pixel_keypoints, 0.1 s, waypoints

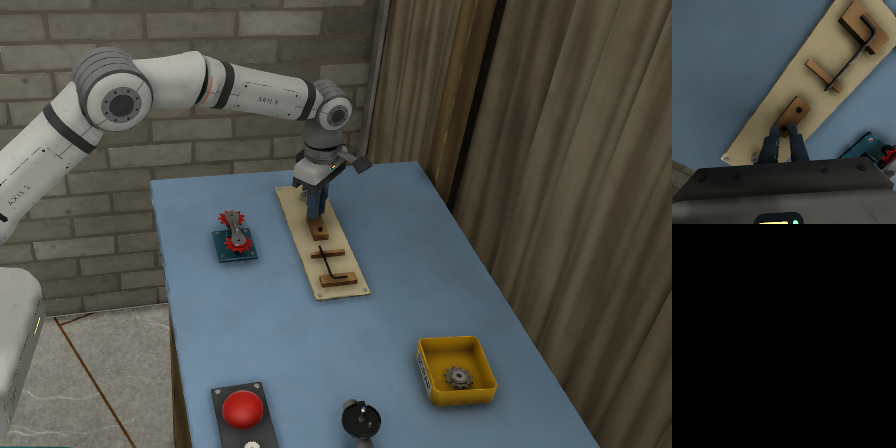R -38 -28 1441, -10 78 62, -52 48 -70, 14. Camera 910, 11 -78 -61

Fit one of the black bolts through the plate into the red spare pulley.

R485402503
